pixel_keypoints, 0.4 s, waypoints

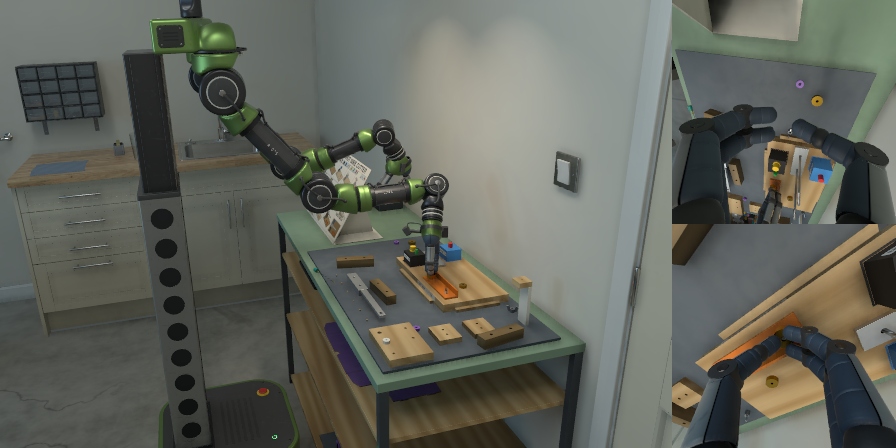R 279 131 1704, 4 94 33, 22 -33 92, 3, tips 0 -12 145, 12 8 146, -12 8 146. L 200 -87 2002, -11 95 30, 95 2 30, 15, tips 0 16 130, 12 -15 131, -12 -16 130. Base. Camera 778, -3 -94 -34

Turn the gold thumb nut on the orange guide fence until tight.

R595506498594566495594560500t500501499i500505503m500504503 L561410500563461500551461499t500500500i500499500m500500500 B500500500
